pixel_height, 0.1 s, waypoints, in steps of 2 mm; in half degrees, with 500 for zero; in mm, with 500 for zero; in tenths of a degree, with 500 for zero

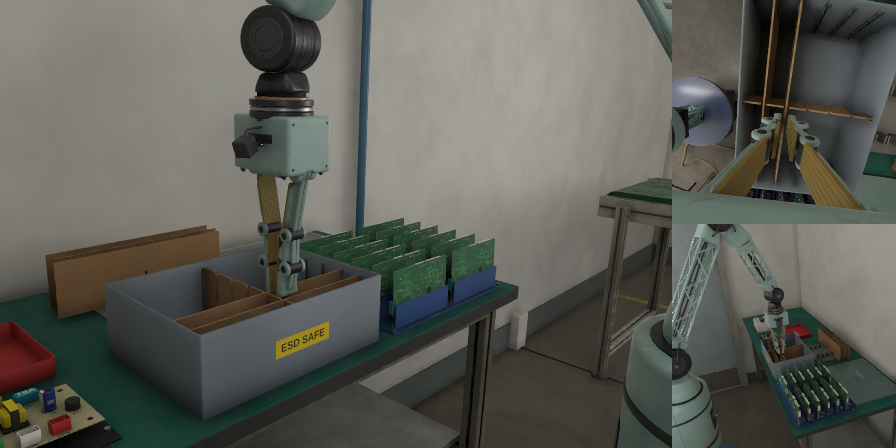R -75 293 839, 0 100 0, -72 0 69, 12. Base. Camera 1160, 1 24 97, 100 -2 0

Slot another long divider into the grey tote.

R272246455500500500501 B501500500
